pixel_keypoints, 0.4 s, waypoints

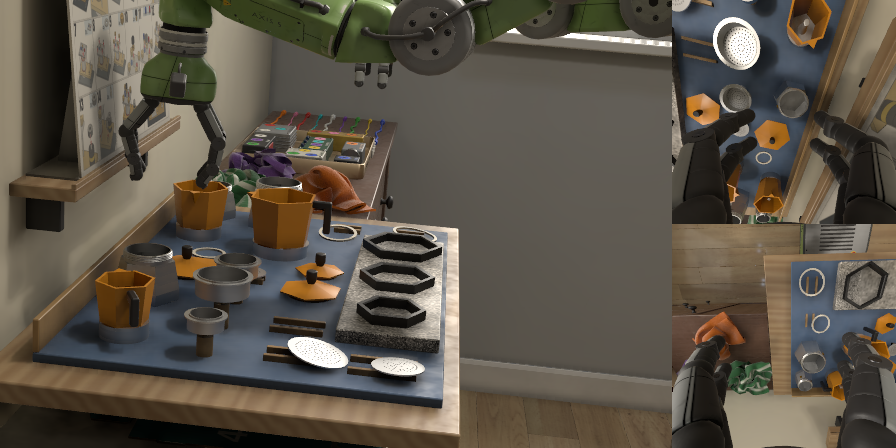R 63 -249 1818, -7 96 26, -10 25 -96, 126, tips 18 -74 147, 18 74 147, -18 74 147, -18 -74 147. L -209 -68 1388, -13 95 27, -99 -10 -11, 65, tips 18 41 147, 18 -40 147, -18 -40 147, -18 40 147. Base. Camera 1329, 8 -96 -26

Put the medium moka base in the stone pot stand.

R539237511536333511530355511 L342370515298501512367510517t500500500i500500500m500500500r500500500 B500500500
